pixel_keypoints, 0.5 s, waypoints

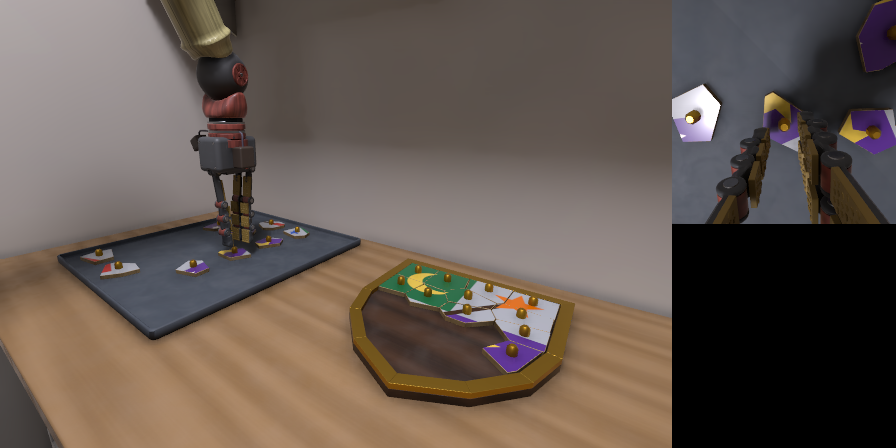R -192 18 658, -1 96 29, 52 -24 82, 24. Base. Camera 265, 1 -96 -29

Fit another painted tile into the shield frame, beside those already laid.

R396433508 B500500500
